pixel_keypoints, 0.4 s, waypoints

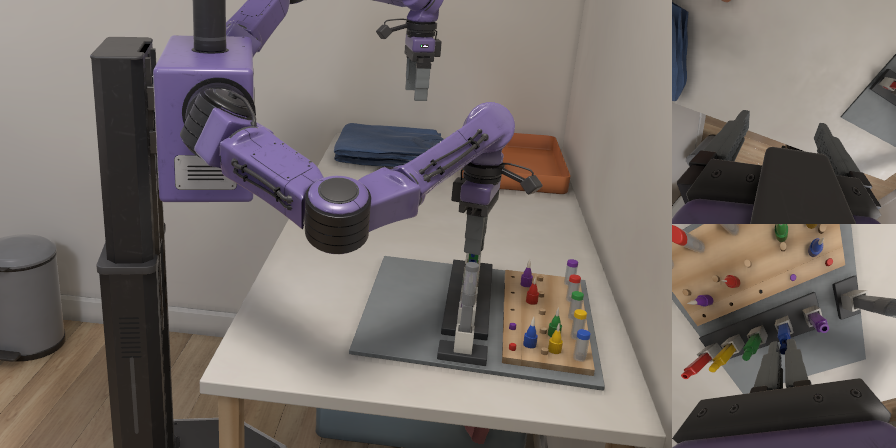R 242 36 1398, -4 92 38, -38 34 -86, 11. L 183 -305 1815, -4 92 38, 11 38 -92, 94. Base. Camera 1506, 4 -92 -38

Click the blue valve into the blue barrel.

R644440502637533499635539505 L583220500 B500500500
